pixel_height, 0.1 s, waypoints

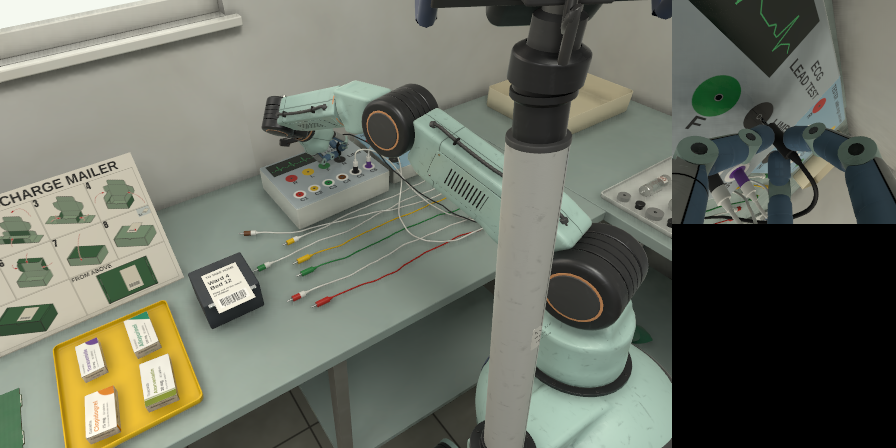R -37 670 1088, 47 69 56, 43 -73 54, 11, tips 0 -17 147, 11 2 144, -12 2 144. Base. Camera 785, -4 65 76, 100 6 0

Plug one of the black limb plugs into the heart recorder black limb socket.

R336147112500500500489t500500501i486498493m514499493 B500500500
